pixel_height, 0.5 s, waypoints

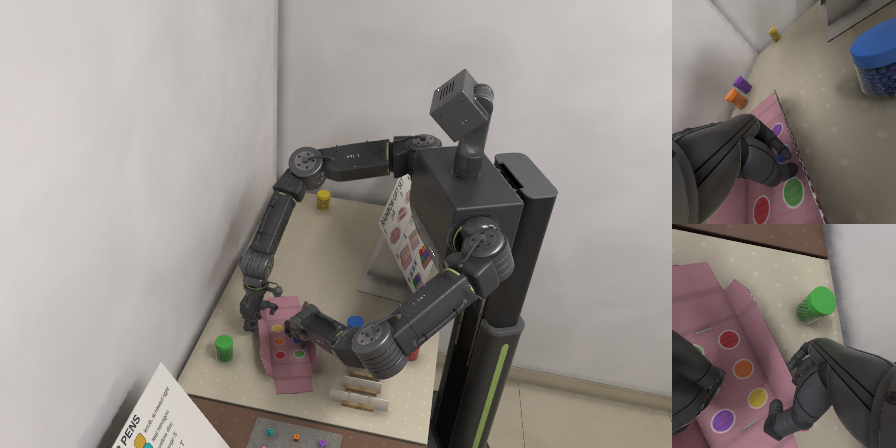R -112 1288 1298, 47 83 29, -71 55 -43, 28, tips 13 11 90, 13 67 92, 5 37 63, -8 34 56, -18 33 50. L -11 1321 1257, 0 100 1, 26 1 -97, 1, tips 13 -29 104, 13 -50 105, 6 -37 62, -8 -34 56, -18 -33 50. Base. Camera 1335, 4 59 81, 100 -6 0

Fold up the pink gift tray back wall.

R265322038495501508499t500500500i500500501m500500500r500500500l499500501 L301344007499500500506t498501500i498493501m500500500r500500500l500500500 B501500500
